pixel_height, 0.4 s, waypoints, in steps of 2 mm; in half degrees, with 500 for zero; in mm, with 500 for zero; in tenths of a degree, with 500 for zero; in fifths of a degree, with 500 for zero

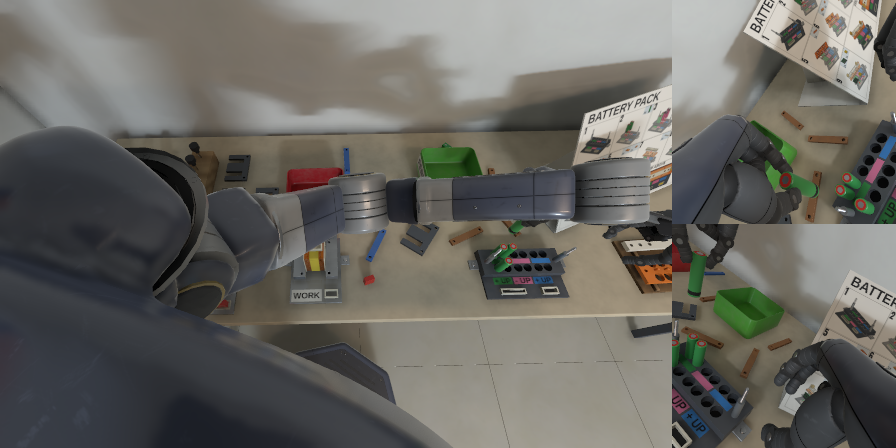R 572 535 250, -32 94 11, -36 -23 90, 40, tips 15 19 125, 24 74 126, 6 74 125, -10 40 66, -21 39 60. L 363 473 286, 0 100 0, -44 0 -90, 5, tips 15 -32 124, 16 -59 126, 7 -45 63, -10 -43 56, -22 -42 51. Base. Head 34 60. Camera 1527, 0 87 49, 100 0 0

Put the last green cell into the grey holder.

R621245496500500500499t500500500i500499500m500500500r500500500l501500500 L541244500500505500495t501486496i502514495m500500500r500500500l501501500 B500500500 E500500
